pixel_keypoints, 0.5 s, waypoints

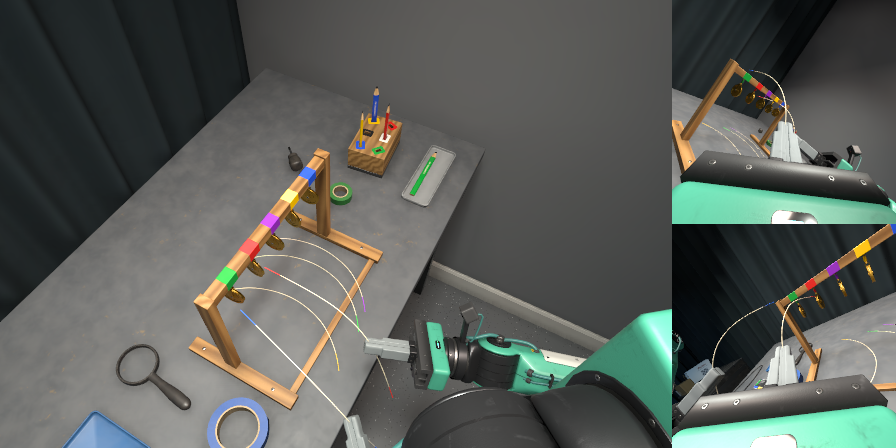R 59 203 791, -99 -15 -3, 5 -53 84, 0. L 25 296 699, -26 -92 30, 91 -34 -25, 0. Camera 964, 1 -58 -81

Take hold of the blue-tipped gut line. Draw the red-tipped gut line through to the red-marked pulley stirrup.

R598691505 L539895500
